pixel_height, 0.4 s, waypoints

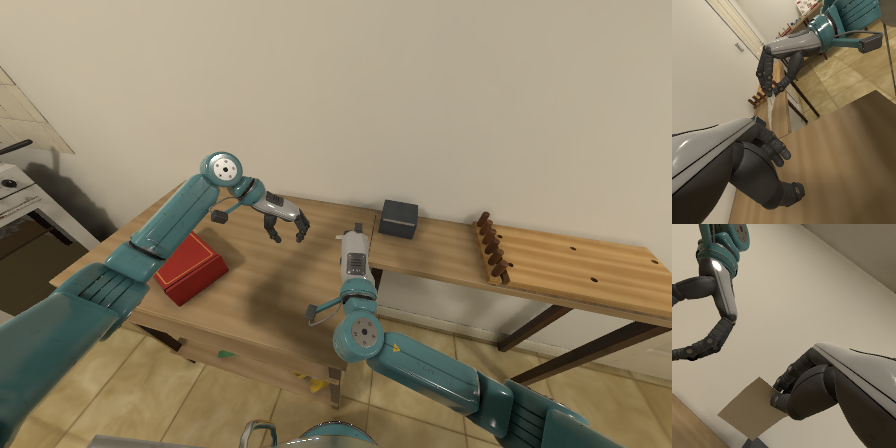R 38 383 356, 7 50 86, 5 -87 50, 0, tips 15 40 124, 22 49 125, 4 51 125. L -123 424 393, 0 100 0, -99 0 -12, 36, tips 15 -21 124, 21 -73 125, 4 -72 126. Base. Camera 581, 0 69 72, 100 0 0

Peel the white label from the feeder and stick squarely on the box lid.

R351237198500500500500t502513495i498490496m500496498 L287237157500500500501t500501500i500500500m500499499 B485599456
